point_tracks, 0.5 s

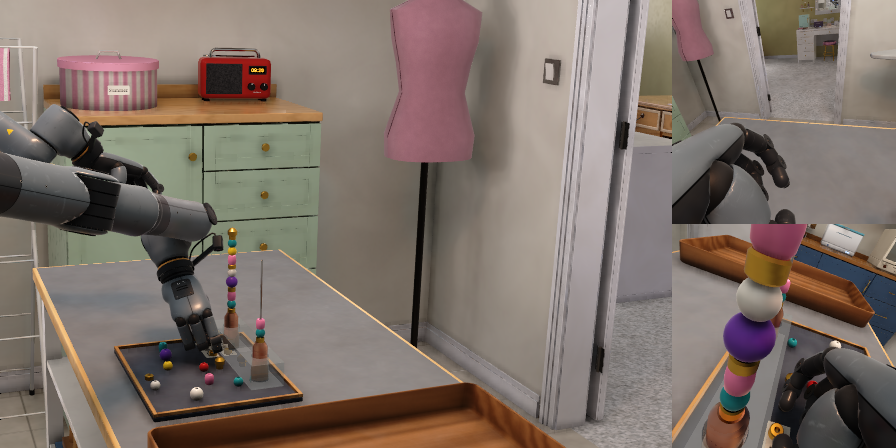R -219 220 1698, 25 92 29, 24 24 -94, 10, tips 17 28 107, 26 65 109, 6 44 75, -13 40 67. L -368 -24 1856, 39 92 -6, -56 18 -81, 10, tips 17 -28 107, 26 -64 109, 6 -44 75, -13 -40 66. Base. Camera 640, 4 -97 -23
0: (190.1, 286.7, 1.662)
1: (209.0, 345.7, 1.712)
2: (211.0, 351.9, 1.683)
3: (0.017, 0.028, 0.107)
4: (0.026, 0.065, 0.109)
5: (0.006, 0.044, 0.075)
6: (-0.013, 0.040, 0.067)
10: (119.0, 152.9, 1.863)
11: (136.8, 211.9, 1.844)
12: (147.9, 209.2, 1.868)
13: (0.017, -0.028, 0.107)
14: (0.026, -0.064, 0.109)
15: (0.006, -0.044, 0.075)
16: (-0.013, -0.040, 0.066)
base: (0.000, 0.000, 0.000)

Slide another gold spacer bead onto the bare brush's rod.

0: (191.4, 293.6, 1.665)
1: (210.2, 352.3, 1.715)
2: (212.3, 358.6, 1.686)
4: (0.026, 0.064, 0.109)
10: (118.9, 152.8, 1.863)
11: (136.7, 211.8, 1.844)
12: (147.9, 209.1, 1.868)
14: (0.025, -0.064, 0.109)
15: (0.006, -0.044, 0.074)
